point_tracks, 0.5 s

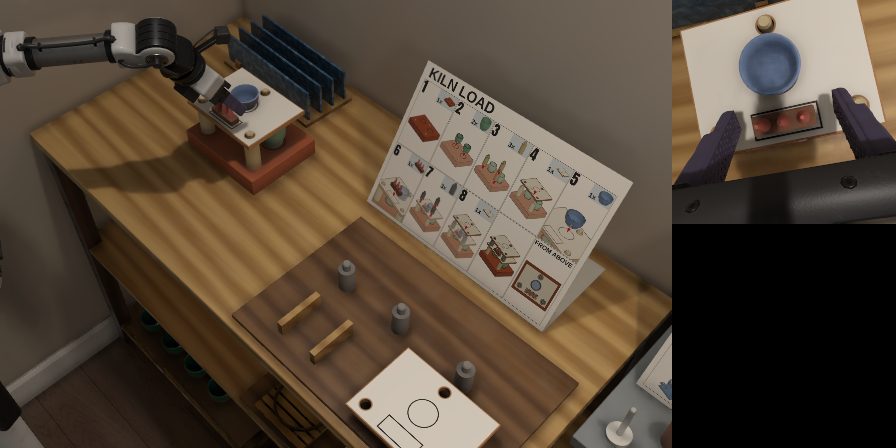R -210 -239 1486, 38 27 88, 69 55 -47, 76. Base. Camera 1154, -1 -64 -77
0: (189.8, 69.0, 1.380)
1: (208.6, 85.0, 1.509)
2: (240.5, 109.2, 1.464)
base: (0.000, 0.000, 0.000)

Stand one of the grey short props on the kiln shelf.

0: (196.9, 107.6, 1.317)
1: (231.0, 121.5, 1.435)
2: (250.9, 143.7, 1.396)
